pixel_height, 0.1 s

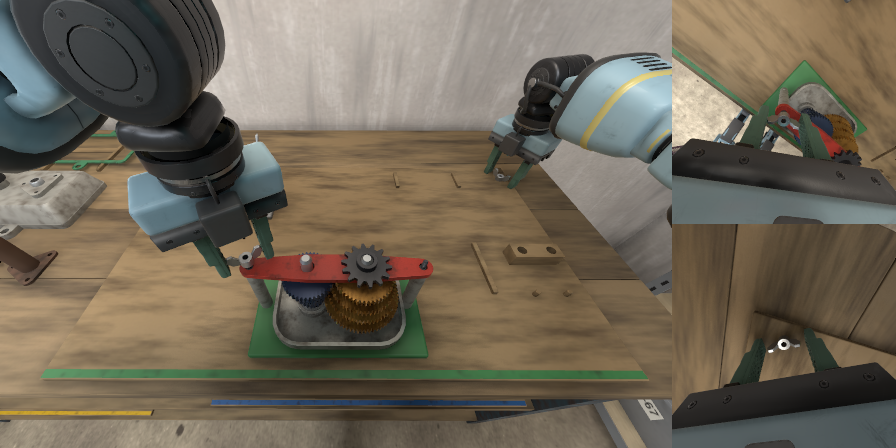R 387 371 477, 5 100 3, 51 1 -86, 53. L -106 245 166, -1 100 0, 87 1 50, 41. Base. Head 0 49. Camera 395, 0 75 66, 100 0 0

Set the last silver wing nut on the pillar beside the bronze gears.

R500175023500500500501 L244255149500500500461
